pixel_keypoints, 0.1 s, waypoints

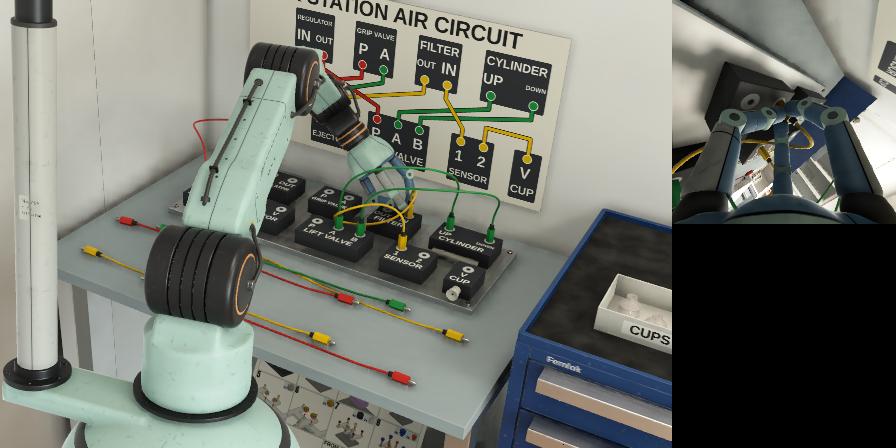R 131 -36 1852, 60 79 14, 69 -42 -58, 3, tips 0 -6 142, 12 2 144, -11 2 144. Base. Camera 934, 6 -87 -49

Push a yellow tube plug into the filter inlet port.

R530393499558476503577460495t500484505i509510503m490510503 B500500500
